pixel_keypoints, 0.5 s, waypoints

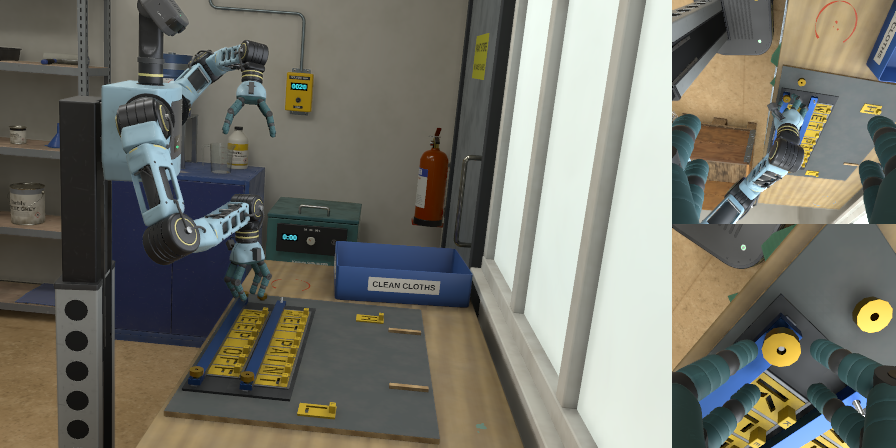R -226 175 1763, 0 99 17, 76 -11 65, 35, tips 18 -26 131, 19 26 131, -19 25 131, -19 -26 131. L -242 -264 1920, -4 99 -11, 99 5 11, 112, tips 19 66 131, 19 -66 131, -19 -66 131, -19 66 131. Base. Camera 652, 7 -97 -23

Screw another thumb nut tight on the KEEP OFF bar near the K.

R413531504419603506412590516t500500500i500499500m500500500r500501500 L415296500 B500500500
